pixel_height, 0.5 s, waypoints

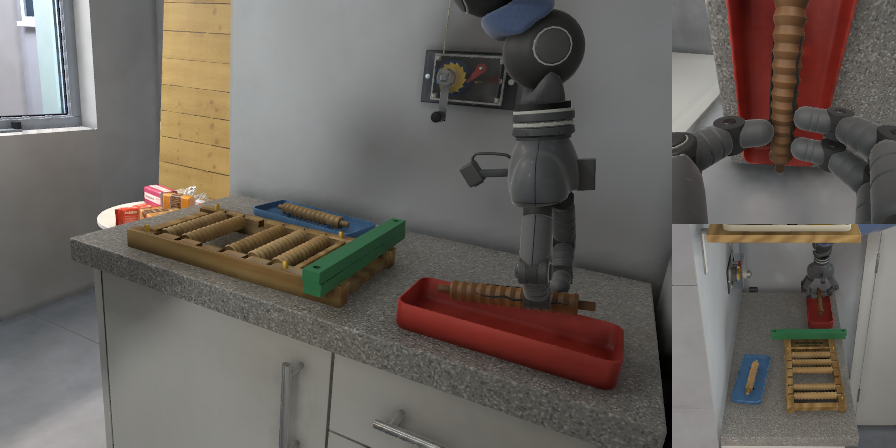R 246 227 525, 15 99 -8, 48 0 88, 16, tips 0 -21 159, 15 18 160, -15 17 160. Base. Camera 291, 2 29 96, 100 -7 0

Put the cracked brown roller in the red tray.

R537320035501501500485t500518488i500486493m500486493 B500500500
